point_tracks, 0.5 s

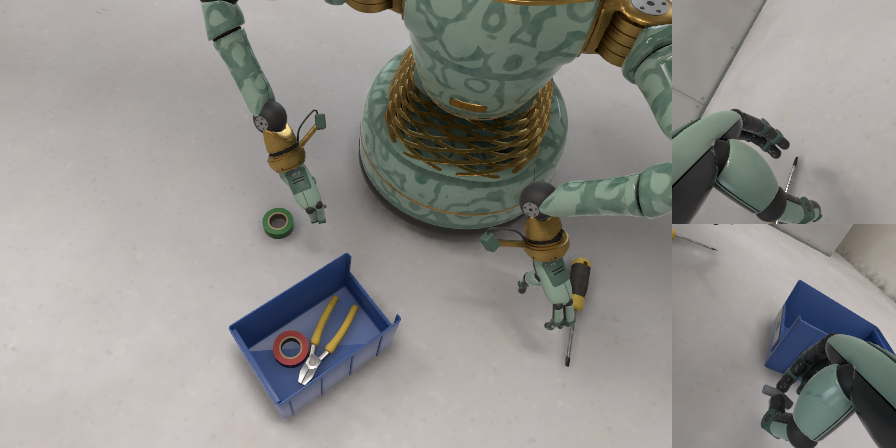R -30 -19 989, 22 46 86, 29 81 -51, 1, tips 15 27 90, 16 43 91, 5 37 56. L 329 134 883, -2 51 86, -52 -74 43, 57, tips 13 -4 104, 18 -74 105, 3 -73 105. Camera 944, 1 -51 -86
0: (300.5, 177.4, 0.886)
1: (316.8, 208.0, 0.994)
2: (319.9, 217.0, 0.984)
3: (0.015, 0.027, 0.090)
4: (0.016, 0.043, 0.091)
5: (0.005, 0.037, 0.056)
10: (564.1, 273.2, 0.780)
11: (520.5, 286.6, 0.899)
12: (552.3, 324.4, 0.866)
13: (0.013, -0.004, 0.104)
14: (0.018, -0.074, 0.105)
15: (0.003, -0.073, 0.105)

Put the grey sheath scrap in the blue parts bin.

0: (312.1, 191.4, 0.836)
1: (329.0, 228.1, 0.938)
2: (328.0, 237.9, 0.927)
3: (0.014, 0.030, 0.089)
4: (0.016, 0.041, 0.090)
10: (564.2, 273.2, 0.780)
11: (520.6, 286.7, 0.899)
12: (552.3, 324.4, 0.866)
13: (0.013, -0.005, 0.104)
